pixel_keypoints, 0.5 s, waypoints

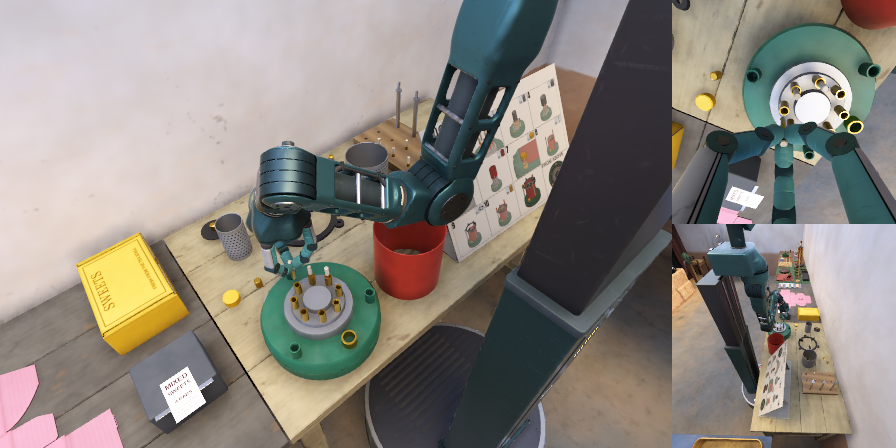R -79 66 677, 9 69 72, 58 55 -60, 2, tips 0 -9 151, 7 4 152, -9 5 151. Base. Camera 707, -9 -69 -72

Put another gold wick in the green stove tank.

R445509545456571537460580542t500510494i486491491m513490491 B500500500
